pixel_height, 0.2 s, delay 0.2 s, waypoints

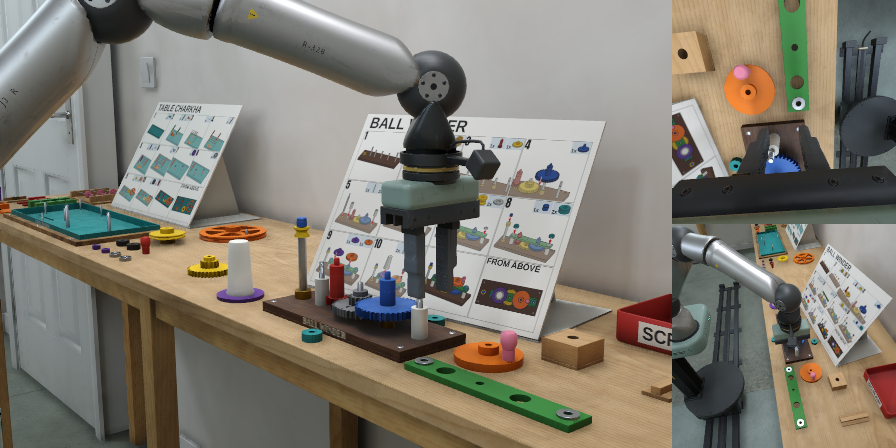R 105 236 933, 0 100 0, -79 0 -61, 34. Base. Camera 328, 0 17 98, 100 1 0

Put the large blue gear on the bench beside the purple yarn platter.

R390259102500500500500
